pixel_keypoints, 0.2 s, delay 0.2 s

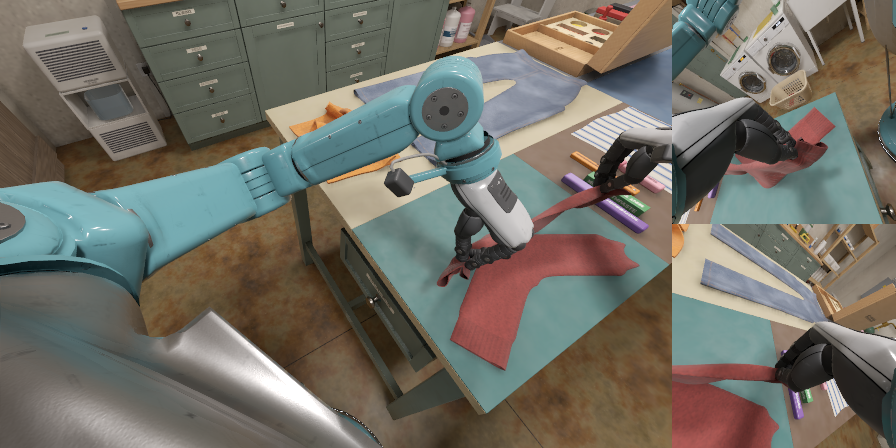R 453 -66 492, 0 59 80, 17 -79 59, 0, tips 12 44 121, 17 55 124, 4 55 124. L 189 47 407, 0 59 81, -82 -46 34, 0, tips 15 -38 126, 21 -51 126, 3 -47 124. Base. Camera 1285, 0 -60 -80

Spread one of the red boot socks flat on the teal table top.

R847343458781447463775432470t507522489i502482492m501493497 L690464449637546460651557459t504464483i497523489m502508495 B500500500
